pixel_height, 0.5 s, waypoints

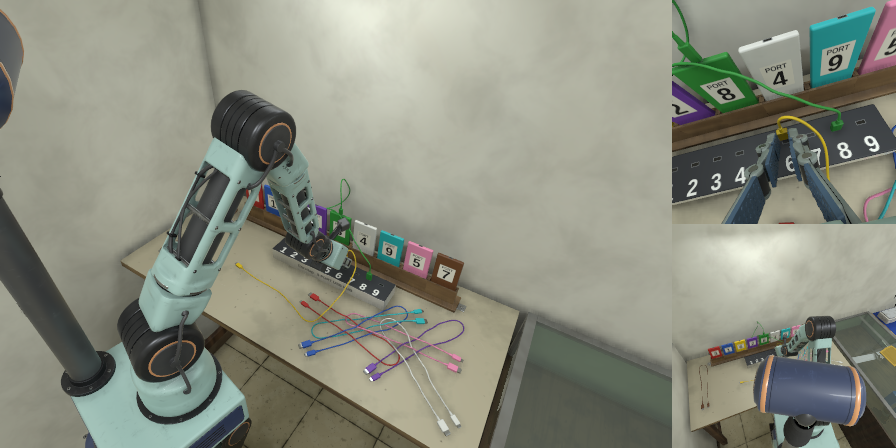R 44 778 810, 33 76 56, 85 1 -52, 15. Base. Camera 865, 2 62 78, 100 -3 0

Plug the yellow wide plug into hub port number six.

R341261080502500498485 B500500500
